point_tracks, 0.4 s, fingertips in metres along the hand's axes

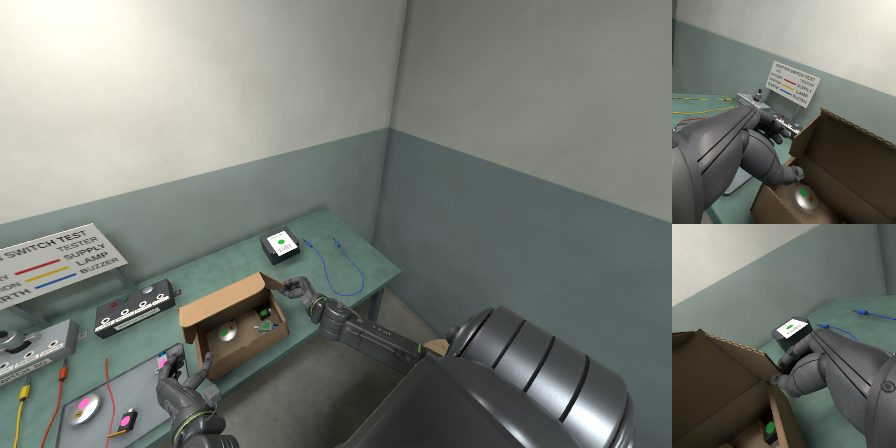R -157 193 662, -94 17 31, 13 -64 76, 0, tips 15 33 103, 18 44 105, 3 45 106, -10 46 101, -23 40 91. L -303 283 478, -12 -28 95, 99 8 14, 43, tips 12 -11 104, 18 -68 106, 4 -66 105, -10 -67 102, -23 -67 92. Base. Camera 1503, 0 -77 -64
0: (318.8, 284.6, 0.625)
1: (280.6, 291.1, 0.654)
2: (282.7, 285.3, 0.669)
3 thumb: (0.015, 0.033, 0.103)
4 index: (0.018, 0.044, 0.105)
5 middle: (0.003, 0.045, 0.106)
6 ring: (-0.010, 0.046, 0.101)
7 little: (-0.023, 0.040, 0.091)
10: (156.6, 418.8, 0.363)
11: (208.5, 355.9, 0.482)
12: (176.7, 356.0, 0.473)
13 thumb: (0.012, -0.011, 0.104)
14 index: (0.018, -0.068, 0.106)
15 middle: (0.004, -0.066, 0.105)
16 ring: (-0.010, -0.067, 0.102)
17 little: (-0.023, -0.067, 0.092)
base: (0.000, 0.000, 0.000)

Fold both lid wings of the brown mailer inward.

0: (318.4, 285.3, 0.626)
1: (280.4, 292.1, 0.655)
2: (282.5, 286.3, 0.671)
3 thumb: (0.013, 0.049, 0.097)
4 index: (0.017, 0.034, 0.101)
5 middle: (0.003, 0.037, 0.102)
7 little: (-0.023, 0.041, 0.092)
10: (131.4, 421.9, 0.362)
11: (196.8, 368.1, 0.482)
12: (166.0, 357.4, 0.478)
13 thumb: (0.012, -0.009, 0.104)
14 index: (0.018, -0.069, 0.105)
15 middle: (0.003, -0.069, 0.105)
16 ring: (-0.010, -0.070, 0.102)
17 little: (-0.023, -0.071, 0.091)
